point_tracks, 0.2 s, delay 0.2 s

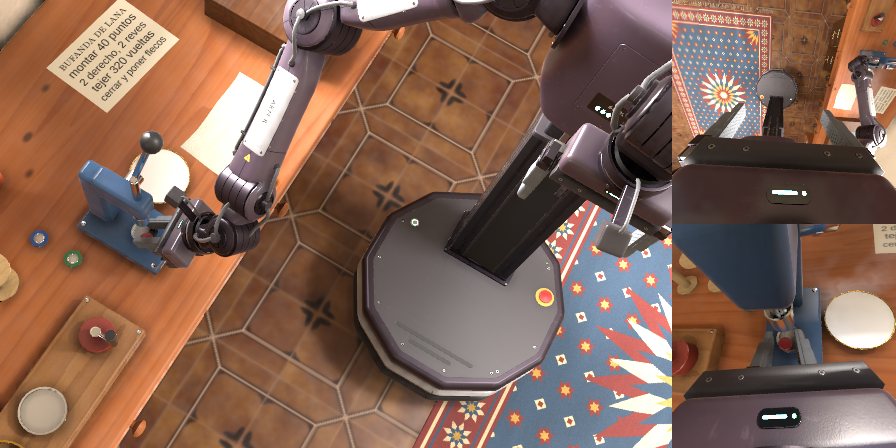R -326 16 1498, -79 1 61, 36 -80 48, 29. L 253 -9 906, -13 34 93, -86 -51 7, 110. Camera 1497, 13 -35 -93
0: (194.1, 232.1, 1.425)
1: (139.3, 243.8, 1.486)
2: (152.6, 220.7, 1.510)
10: (629.0, 168.0, 0.795)
11: (523.2, 182.9, 0.911)
12: (632.6, 246.5, 0.902)

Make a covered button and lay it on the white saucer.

0: (194.3, 234.2, 1.432)
1: (139.8, 245.9, 1.494)
2: (153.0, 222.8, 1.518)
10: (628.8, 168.5, 0.795)
11: (523.1, 183.2, 0.911)
12: (632.4, 246.7, 0.902)
